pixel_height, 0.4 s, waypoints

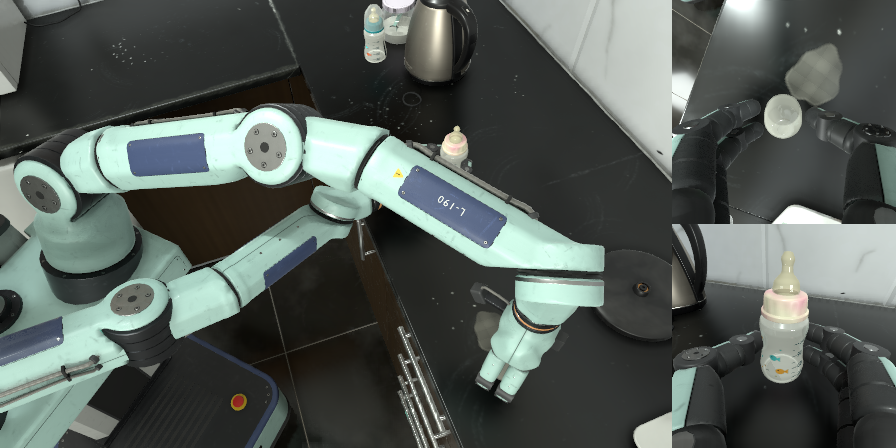R 151 746 653, 83 19 52, 53 0 -85, 43, tips 0 -33 176, 15 31 178, -15 33 178. L 190 761 255, 0 100 0, 59 0 80, 52, tips 0 37 176, 15 -37 178, -15 -37 178. Camera 794, -9 82 57, 99 10 0

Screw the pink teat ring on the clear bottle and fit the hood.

R449161048500500500485t500529489i500479494m500477494 L509360025500500500487t500493501i500508500m500507500
